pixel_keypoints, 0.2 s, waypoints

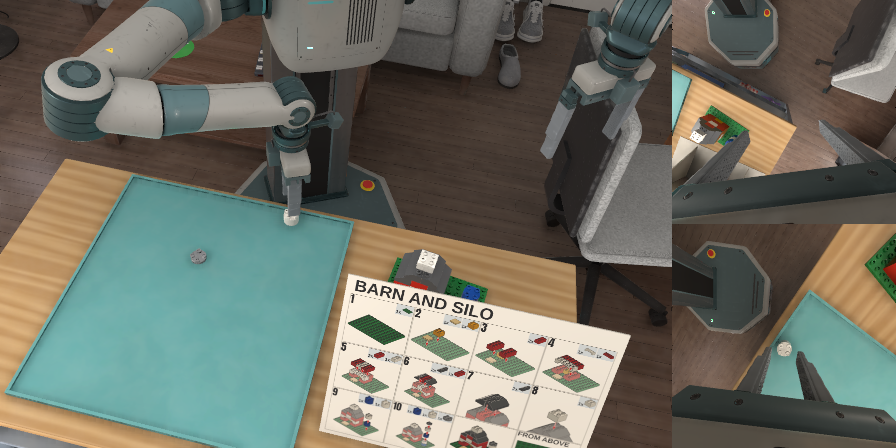R -91 -49 1291, -6 62 79, 23 77 -59, 46. L 438 -151 1135, -6 61 79, 91 -29 29, 128. Base. Camera 1064, 6 -61 -79

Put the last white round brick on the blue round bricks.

R455410511452452510458488510 L767295500 B500500500
